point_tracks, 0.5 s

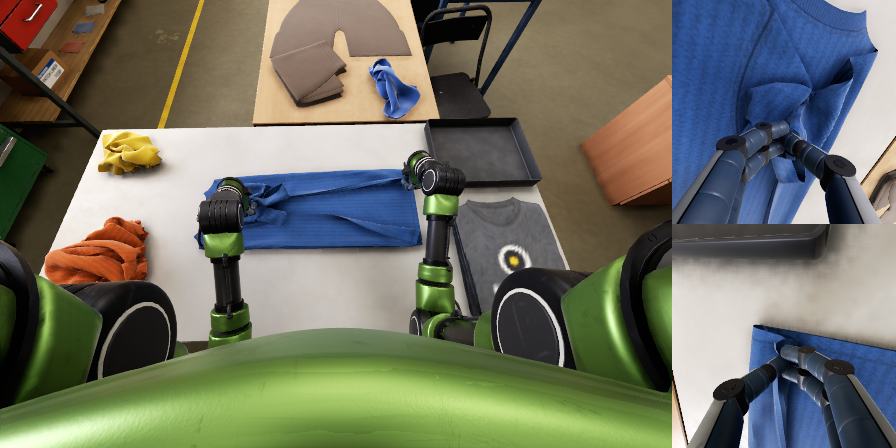R 230 -145 829, -2 9 100, 23 97 -9, 0, tips 0 -3 145, 12 5 146, -12 3 146. L -258 -61 761, -1 9 100, -28 -96 9, 0, tips 0 4 145, 12 -3 146, -12 -5 147. Base. Head -1 66. Camera 741, 0 -40 -92
0: (418.7, 166.4, 0.710)
1: (405.3, 175.1, 0.830)
2: (406.9, 181.0, 0.828)
3: (0.000, -0.003, 0.145)
4: (0.012, 0.005, 0.146)
5: (-0.012, 0.003, 0.146)
10: (232.3, 194.1, 0.642)
11: (247.2, 199.3, 0.762)
12: (248.9, 205.7, 0.760)
13: (0.000, 0.004, 0.145)
14: (0.012, -0.003, 0.146)
15: (-0.012, -0.005, 0.147)
base: (0.000, 0.000, 0.000)
head: (-0.023, 1.156)

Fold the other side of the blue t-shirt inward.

0: (417.5, 172.4, 0.721)
1: (404.5, 179.2, 0.841)
2: (405.9, 185.1, 0.840)
3: (0.000, 0.026, 0.125)
4: (0.012, -0.018, 0.133)
5: (-0.012, -0.019, 0.133)
10: (236.1, 207.4, 0.667)
11: (250.0, 209.5, 0.787)
12: (251.7, 215.8, 0.786)
13: (0.000, -0.026, 0.125)
14: (0.012, 0.018, 0.134)
15: (-0.012, 0.020, 0.133)
